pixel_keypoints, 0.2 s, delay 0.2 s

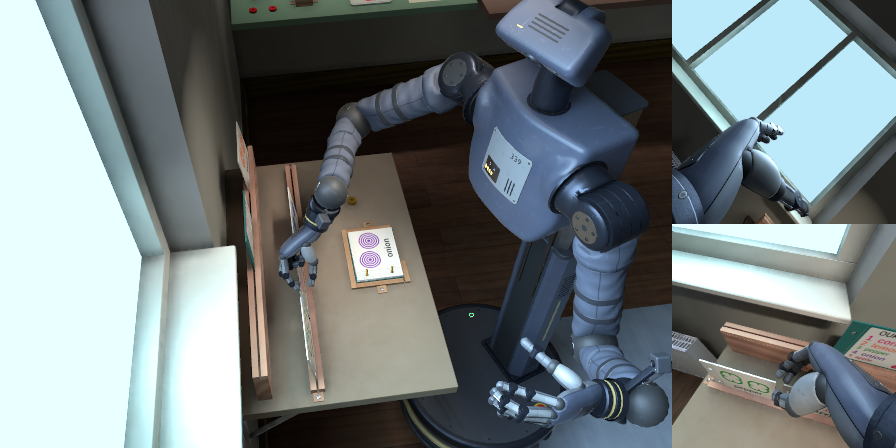R -74 133 1413, 20 92 35, -98 18 10, 17, tips 15 31 125, 23 63 125, 6 63 125, -10 40 66, -21 39 60. L 278 220 955, -81 -51 30, 54 -44 72, 96, tips 15 12 123, 21 -106 124, 4 -106 125, -13 -107 122, -28 -104 102. Camera 1313, -2 -66 -75

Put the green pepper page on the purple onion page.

R452523489473592491453597489t500500500i500500500m500501500r500500500l500500500 L749780500
